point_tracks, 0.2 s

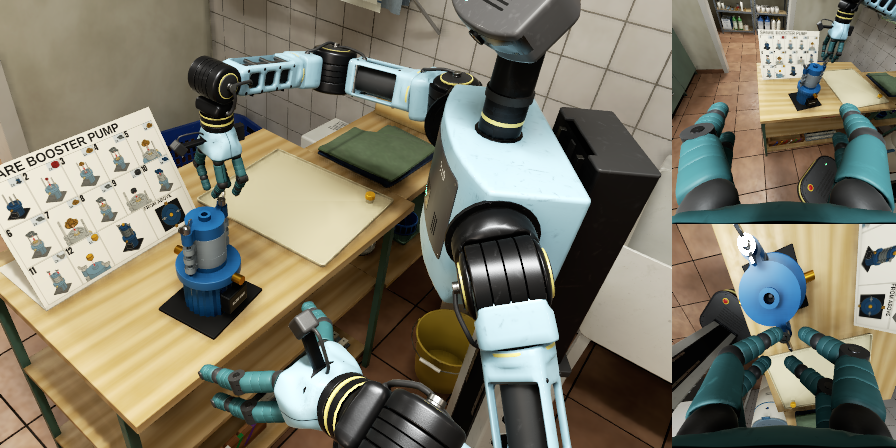R -224 -73 1057, -8 78 62, -66 -51 55, 15, tips 19 -8 131, 19 23 131, -19 8 131, -19 -23 131. L -74 143 597, -59 -14 79, 76 -42 50, 112, tips 19 66 131, 19 -66 131, -19 -66 131, -19 66 131. Base. Camera 1670, 8 -78 -62
0: (216.9, 131.3, 0.983)
1: (225.0, 189.9, 1.048)
2: (215.4, 181.5, 1.067)
3: (0.019, -0.008, 0.131)
4: (0.019, 0.023, 0.131)
5: (-0.019, 0.008, 0.131)
6: (-0.019, -0.023, 0.131)
10: (332.1, 395.7, 0.502)
11: (314.3, 322.2, 0.629)
12: (215.5, 387.1, 0.564)
13: (0.019, 0.066, 0.131)
14: (0.019, -0.066, 0.131)
15: (-0.019, -0.066, 0.131)
16: (-0.019, 0.066, 0.131)
base: (0.000, 0.000, 0.000)

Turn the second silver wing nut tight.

0: (216.4, 133.8, 0.986)
1: (228.5, 189.4, 1.059)
2: (211.8, 186.2, 1.063)
3: (0.019, -0.007, 0.130)
4: (0.019, 0.023, 0.130)
6: (-0.019, -0.022, 0.130)
10: (332.3, 395.7, 0.502)
11: (314.3, 322.3, 0.629)
12: (215.6, 387.1, 0.564)
